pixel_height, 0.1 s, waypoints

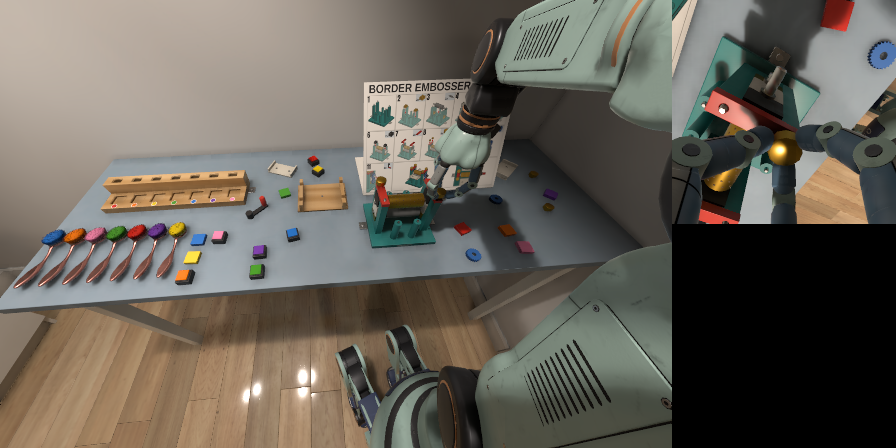R 235 356 363, -1 100 -2, 9 -2 -100, 19, tips 0 -17 146, 16 9 146, -15 9 146. Base. Camera 507, 0 80 60, 100 0 0

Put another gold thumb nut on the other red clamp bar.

R440190151499504500485t500511495i483492491m516492492 B500500500
